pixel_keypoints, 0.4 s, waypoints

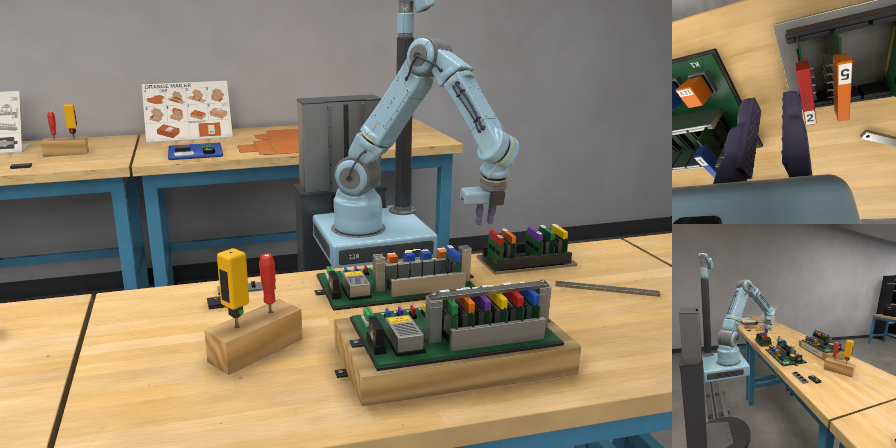R 393 -13 1706, -2 89 46, 98 -7 19, 20. Base. Camera 686, -2 -94 -33

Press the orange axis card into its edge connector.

R685428487669492491683490491
